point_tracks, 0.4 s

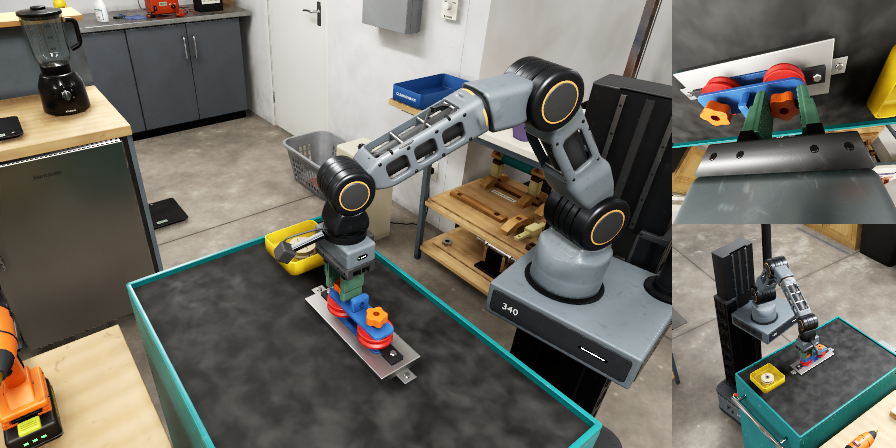R 13 101 818, 0 84 54, -55 -45 70, 32. Base. Camera 598, 0 -84 -54
0: (343.8, 223.2, 0.753)
1: (351.7, 291.8, 0.800)
2: (334.3, 275.1, 0.836)
base: (0.000, 0.000, 0.000)

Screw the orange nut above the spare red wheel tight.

0: (344.3, 222.7, 0.753)
1: (359.0, 291.2, 0.800)
2: (327.3, 275.1, 0.835)
